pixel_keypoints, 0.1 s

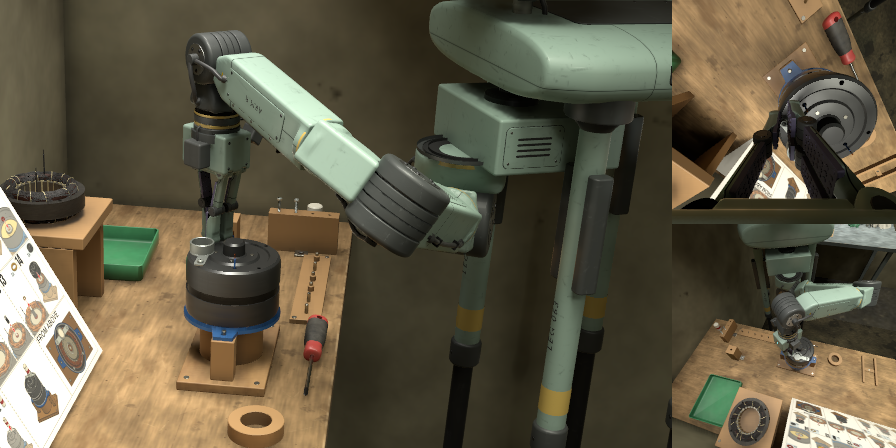R -172 5 1584, -6 93 36, 76 28 -59, 8. Base. Camera 768, 6 -93 -36

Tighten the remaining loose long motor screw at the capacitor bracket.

R380386500370501502386511499 B500500500
